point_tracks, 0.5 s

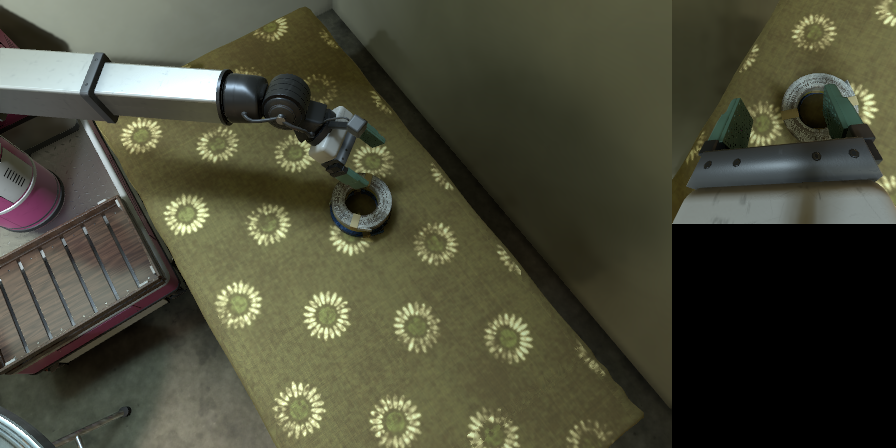R 57 -117 786, 76 47 45, -36 88 -31, 83. Camera 1571, 1 -33 -94
0: (315.2, 123.1, 0.732)
1: (374.5, 137.6, 0.802)
2: (355.9, 183.8, 0.770)

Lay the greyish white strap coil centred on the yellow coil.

0: (277.9, 91.7, 0.685)
1: (345.3, 107.7, 0.757)
2: (322.0, 160.6, 0.722)
